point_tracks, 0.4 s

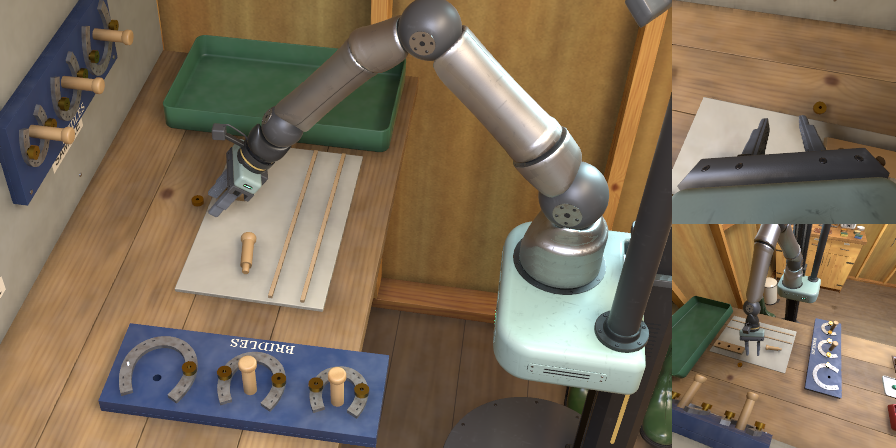R -232 -45 1937, -61 60 52, -10 -71 70, 42. Base. Camera 1373, 0 -72 -69
0: (249.8, 160.6, 1.875)
1: (215.0, 211.2, 1.915)
2: (214.5, 188.8, 1.959)
base: (0.000, 0.000, 0.000)

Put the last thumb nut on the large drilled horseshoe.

0: (231.3, 142.7, 1.910)
1: (201.3, 195.6, 1.950)
2: (199.6, 174.6, 1.994)
